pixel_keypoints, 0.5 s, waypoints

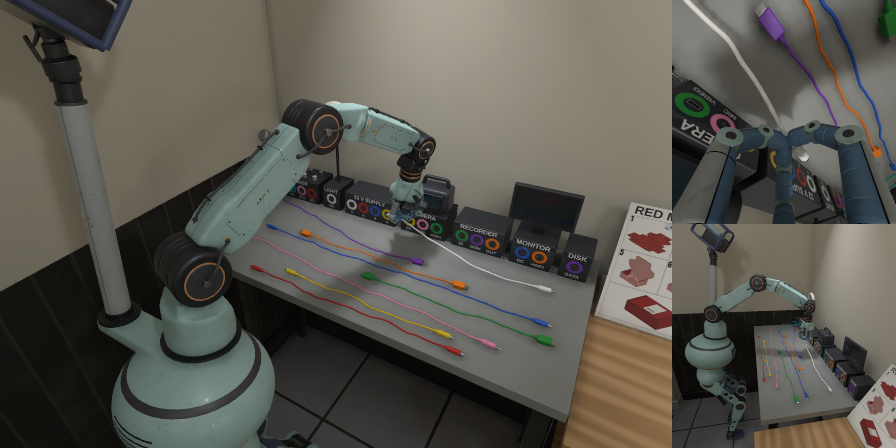R 192 -12 1286, -8 79 61, -98 -19 11, 0, tips 0 -2 131, 10 7 131, -7 4 131. Base. Camera 786, -4 -84 -54

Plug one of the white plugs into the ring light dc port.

R546437518546489515538484522t500515486i478486479m521488480 B500500500
